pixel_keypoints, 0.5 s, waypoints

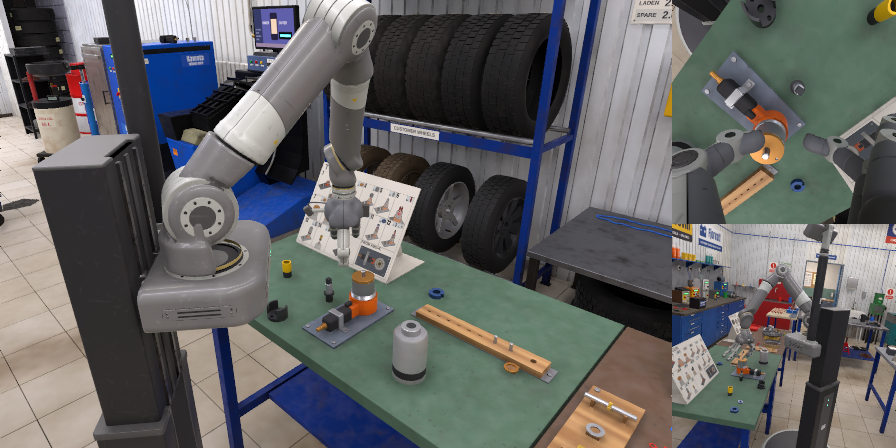R 22 89 1280, 1 91 41, 4 -41 91, 44, tips 0 -34 159, 30 120 161, 0 33 161, -30 125 157. Base. Camera 752, -2 -91 -40

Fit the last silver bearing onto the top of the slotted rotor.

R470484548470550550472536542t500505498i500503497m500494498r500499501 B500500500
